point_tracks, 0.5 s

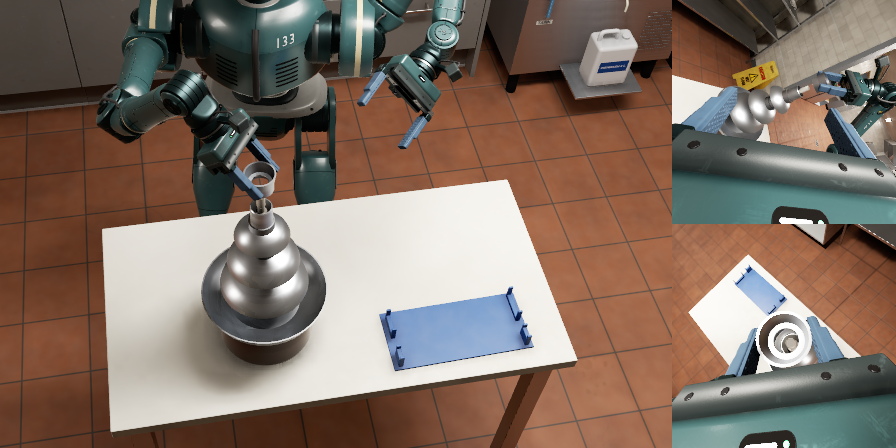R -128 -77 1594, 59 67 45, -39 73 -56, 56. L 92 -192 1704, -54 78 -30, -65 -62 -44, 110. Base. Camera 2470, 4 -60 -80
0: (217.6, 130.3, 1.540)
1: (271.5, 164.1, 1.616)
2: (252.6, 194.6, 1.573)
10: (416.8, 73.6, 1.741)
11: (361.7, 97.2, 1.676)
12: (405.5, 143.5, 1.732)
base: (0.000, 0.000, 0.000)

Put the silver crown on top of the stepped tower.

0: (219.1, 145.3, 1.566)
1: (270.9, 179.7, 1.639)
2: (254.8, 206.1, 1.602)
